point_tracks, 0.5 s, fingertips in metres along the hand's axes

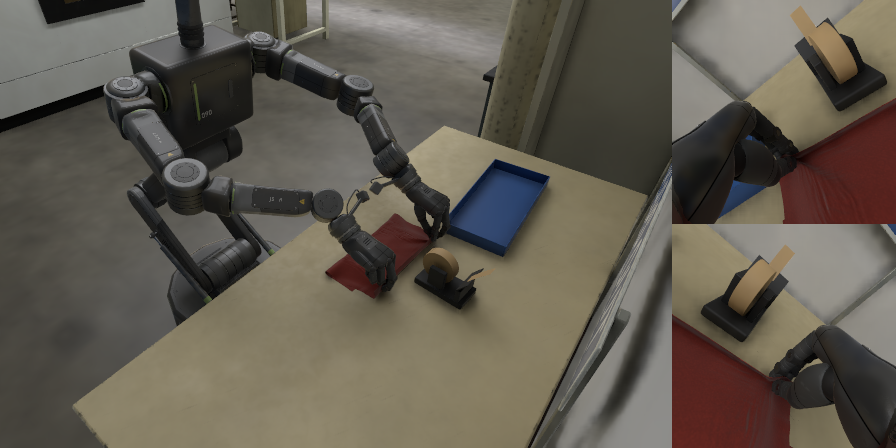R 111 135 1030, 23 85 47, 74 16 -65, 0, tips 15 40 125, 24 48 125, 6 51 126, -10 43 56, -22 42 51. L 252 30 1156, 23 86 46, -74 -15 65, 0, tips 15 -39 124, 24 -48 125, 6 -48 125, -10 -43 56, -22 -42 51. Base. Camera 1592, 0 -76 -64
0: (373.9, 238.5, 0.974)
1: (380.4, 281.4, 1.037)
2: (387.6, 283.6, 1.024)
3 thumb: (0.015, 0.040, 0.125)
4 index: (0.024, 0.048, 0.125)
5 middle: (0.006, 0.051, 0.126)
6 ring: (-0.010, 0.043, 0.056)
7 little: (-0.022, 0.042, 0.051)
10: (427.3, 192.9, 1.100)
11: (430.3, 233.9, 1.162)
12: (437.2, 235.3, 1.149)
13 thumb: (0.015, -0.039, 0.124)
14 index: (0.024, -0.048, 0.125)
15 middle: (0.006, -0.048, 0.125)
16 ring: (-0.010, -0.043, 0.056)
17 little: (-0.022, -0.042, 0.051)
base: (0.000, 0.000, 0.000)

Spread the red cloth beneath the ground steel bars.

0: (386.0, 247.0, 0.961)
1: (387.8, 289.0, 1.032)
2: (405.9, 294.2, 0.999)
3 thumb: (0.015, 0.024, 0.124)
4 index: (0.025, 0.069, 0.126)
5 middle: (0.006, 0.069, 0.125)
6 ring: (-0.010, 0.041, 0.062)
7 little: (-0.021, 0.040, 0.057)
10: (439.0, 199.8, 1.088)
11: (437.6, 240.1, 1.158)
12: (455.1, 243.2, 1.125)
13 thumb: (0.015, -0.024, 0.124)
14 index: (0.024, -0.070, 0.125)
15 middle: (0.006, -0.069, 0.125)
16 ring: (-0.010, -0.041, 0.062)
17 little: (-0.022, -0.039, 0.057)
